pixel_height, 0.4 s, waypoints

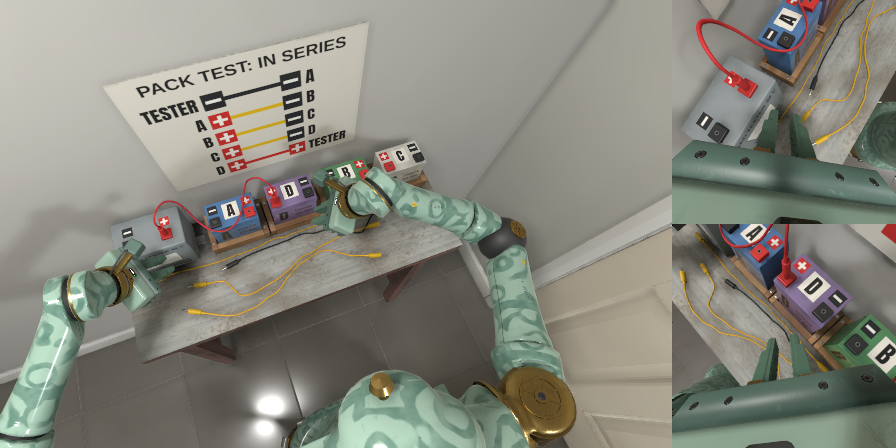R -10 786 360, -52 84 16, 19 -7 98, 18. L -332 782 237, 26 82 51, 64 24 -72, 18. Base. Camera 922, 3 92 40, 100 -4 0

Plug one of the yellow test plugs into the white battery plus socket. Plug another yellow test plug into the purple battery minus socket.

R340227118494492457500 L172282117477529539500 B500500500
